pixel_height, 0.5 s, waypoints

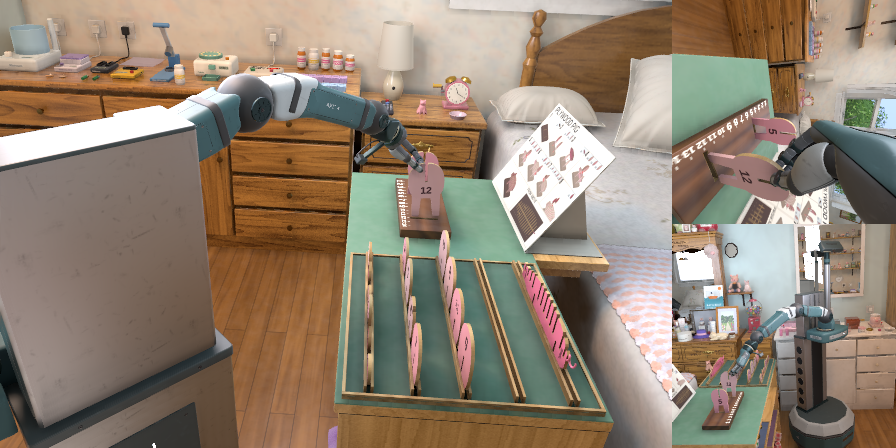R 224 532 1264, 69 72 -1, 1 1 100, 1, tips 15 40 125, 20 56 125, 4 56 125. Base. Camera 706, 2 49 87, 100 -3 0

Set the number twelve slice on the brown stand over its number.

R416168167500500500499t500516494i500490496m501494497
